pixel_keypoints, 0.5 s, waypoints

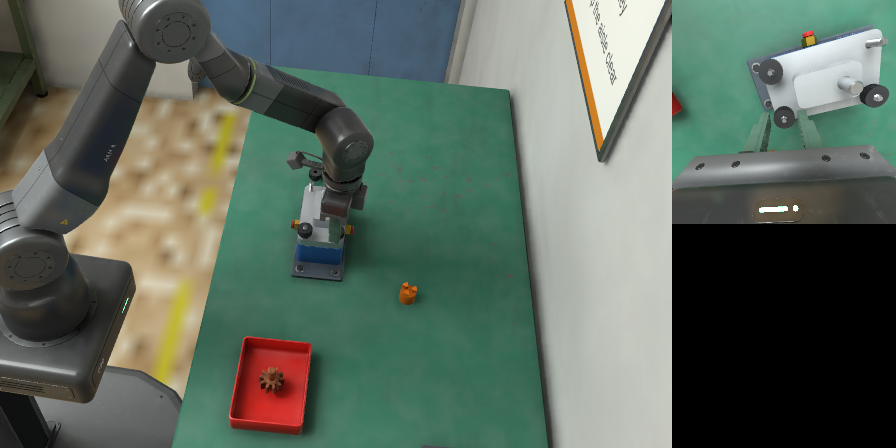R 3 7 1420, -6 66 75, 24 -72 65, 35. Base. Camera 1175, 6 -66 -75

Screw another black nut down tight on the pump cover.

R505437500499510508502499492 B500500500
